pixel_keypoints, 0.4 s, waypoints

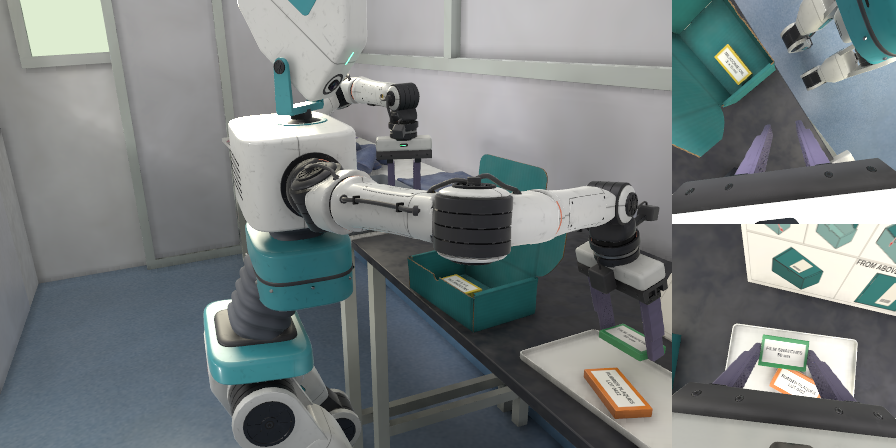R 486 187 932, 34 85 41, 37 28 -89, 84. L 167 -47 1379, 5 94 32, -100 2 10, 44. Base. Camera 575, -5 -94 -32

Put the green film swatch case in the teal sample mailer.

R693501597688570584724599602 B500500500
